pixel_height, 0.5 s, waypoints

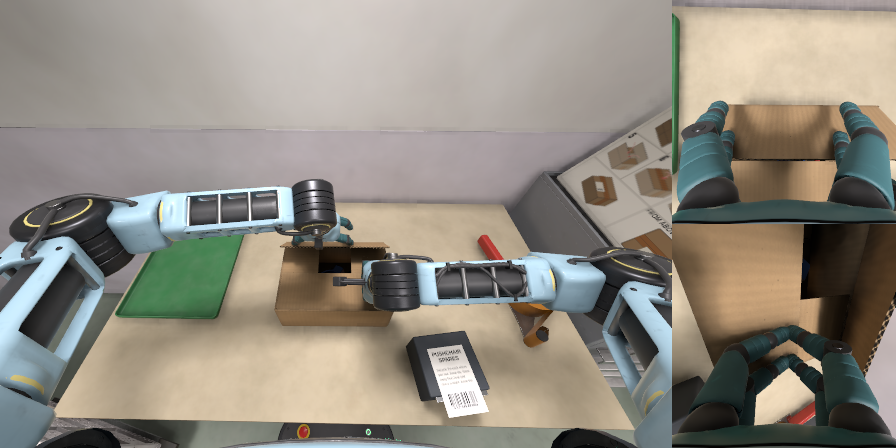R 85 526 272, 0 88 48, 1 -48 88, 0, tips 19 0 128, 19 9 132, -19 9 132, -19 -1 128. L -32 469 366, 1 89 45, 100 0 -1, 112, tips 19 66 131, 19 -66 131, -19 -66 131, -19 66 131. Base. Head 0 50. Camera 641, 0 76 65, 100 0 0

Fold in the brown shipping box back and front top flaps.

R372281111499500500500t500513494i500469482m500469482r500521487 L322251124483500500500t500500500i500501500m500500500r500499500 B500500500
